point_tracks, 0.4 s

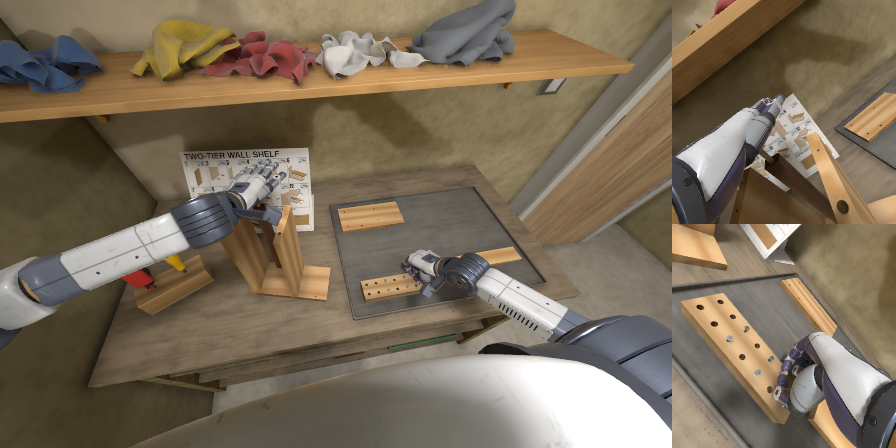R 243 165 762, 0 61 79, -49 -69 53, 0, tips 18 35 107, 19 55 109, 7 44 74, -10 40 66, -21 39 59. L -164 -48 591, 11 29 95, -6 96 -29, 30, tips 56 -104 74, 27 -144 97, 4 -154 102, -18 -145 97, -40 -123 85. Base. Head -14 52. Camera 739, 0 -62 -79
0: (422.6, 256.1, 0.668)
1: (413.7, 277.6, 0.757)
2: (409.6, 272.6, 0.768)
3: (0.018, 0.035, 0.107)
4: (0.019, 0.055, 0.109)
5: (0.007, 0.044, 0.074)
6: (-0.010, 0.040, 0.066)
7: (-0.021, 0.039, 0.059)
10: (245.5, 181.0, 0.477)
11: (266.8, 213.0, 0.584)
12: (269.7, 194.2, 0.598)
13: (0.056, -0.104, 0.074)
14: (0.027, -0.144, 0.097)
15: (0.004, -0.154, 0.102)
16: (-0.018, -0.145, 0.097)
17: (-0.040, -0.123, 0.085)
base: (0.000, 0.000, 0.000)
head: (-0.243, 0.908)

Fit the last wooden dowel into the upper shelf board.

0: (423.1, 255.2, 0.664)
1: (414.2, 277.1, 0.753)
2: (409.9, 271.9, 0.764)
3: (0.019, 0.039, 0.104)
4: (0.019, 0.052, 0.106)
5: (0.007, 0.044, 0.069)
6: (-0.010, 0.040, 0.061)
7: (-0.020, 0.039, 0.056)
10: (246.6, 183.6, 0.483)
11: (267.5, 214.8, 0.589)
12: (270.4, 196.2, 0.604)
14: (0.027, -0.143, 0.097)
16: (-0.017, -0.144, 0.098)
head: (-0.241, 0.908)
